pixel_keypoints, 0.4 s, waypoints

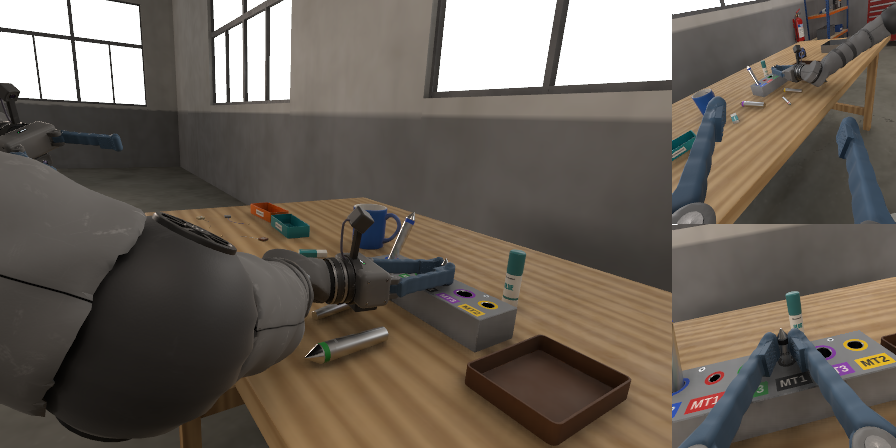R 162 73 619, 92 -3 39, 39 25 -89, 11. L -450 -119 717, 94 24 -25, -34 56 -76, 124. Camera 286, 5 -97 -25

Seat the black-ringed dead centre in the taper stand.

R535571497599560491607567506 L202381501
